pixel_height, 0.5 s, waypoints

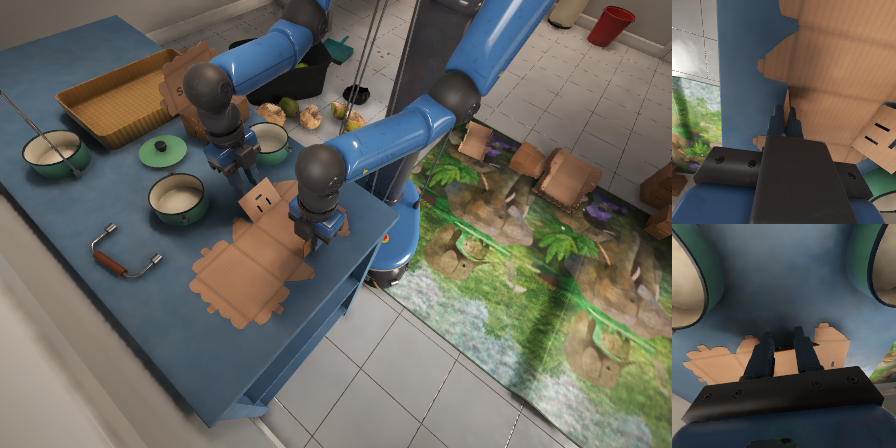R -143 543 428, 15 98 -11, 58 0 81, 30. L 11 567 307, 0 100 -1, -81 0 58, 5. Base. Camera 593, 9 85 53, 99 -10 0

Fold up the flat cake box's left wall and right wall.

R258191055492500490500 L313241026500500500495 B500500500
